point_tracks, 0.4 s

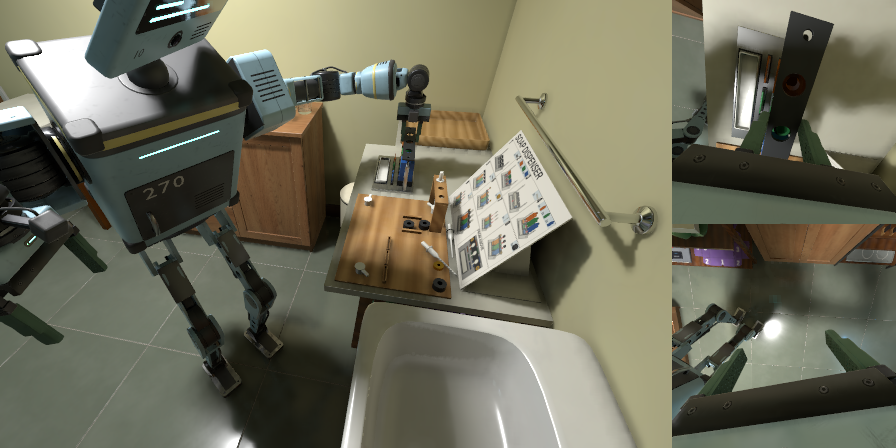R -369 103 445, 17 74 65, 8 64 -76, 110. L 273 -317 1160, 2 76 65, 98 11 -16, 41. Base. Camera 657, -1 -77 -64
0: (1.3, 235.1, 0.367)
1: (96.7, 262.1, 0.495)
2: (45.5, 338.4, 0.396)
10: (413.6, 104.2, 1.082)
11: (417.5, 137.6, 1.155)
12: (400.6, 136.4, 1.165)
base: (0.000, 0.000, 0.000)

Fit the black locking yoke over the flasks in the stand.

0: (1.5, 235.2, 0.368)
1: (96.8, 262.1, 0.495)
2: (45.7, 338.5, 0.396)
10: (413.3, 106.5, 1.087)
11: (416.3, 139.4, 1.161)
12: (401.2, 138.4, 1.169)
